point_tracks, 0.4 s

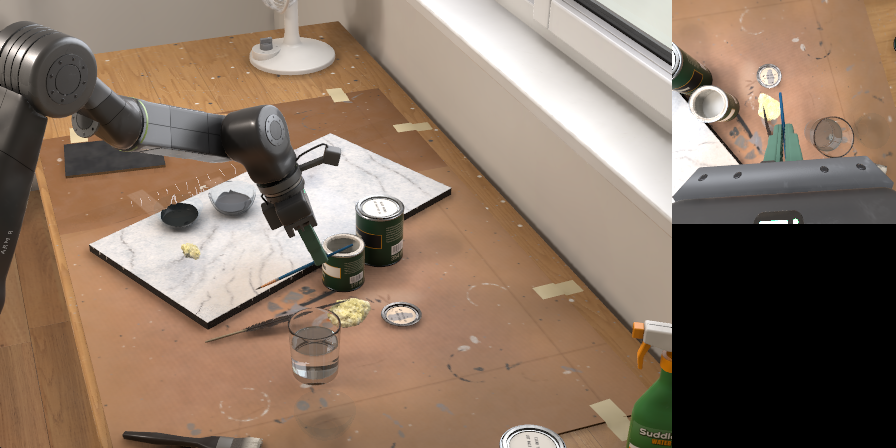R -27 47 1731, 40 80 45, 16 42 -89, 4. Camera 1098, -1 -85 -53
0: (285.1, 190.3, 1.678)
1: (316.3, 250.2, 1.742)
2: (318.6, 256.9, 1.721)

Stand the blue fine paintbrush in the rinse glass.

0: (271.6, 192.9, 1.629)
1: (324.4, 247.5, 1.676)
2: (324.5, 253.2, 1.657)
